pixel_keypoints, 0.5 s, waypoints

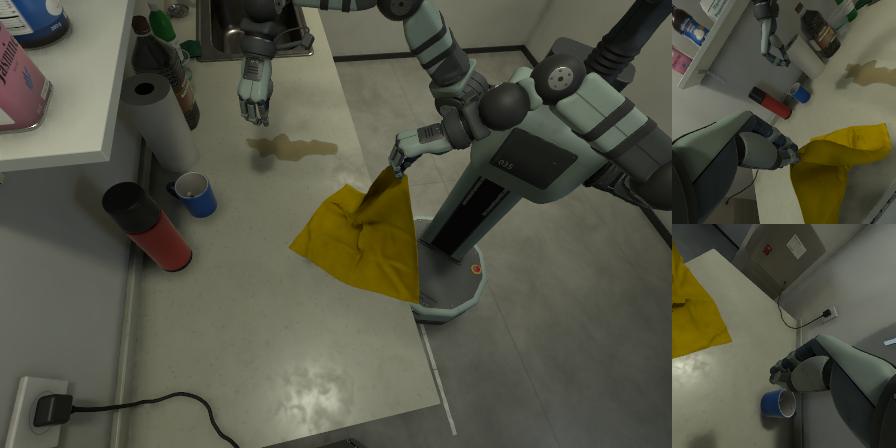R -148 -215 674, -8 51 86, -19 84 -51, 0, tips 12 36 105, 18 43 106, 4 42 105, -11 42 102. L 123 -113 638, -22 49 84, 97 9 21, 0, tips 12 -31 106, 17 -42 105, 4 -40 106, -10 -38 102. Camera 755, 7 -49 -87

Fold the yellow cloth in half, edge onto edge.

R420262500t501504499i500497499m500499500r500501500 Lt502483495i499508497m501505497r500500500
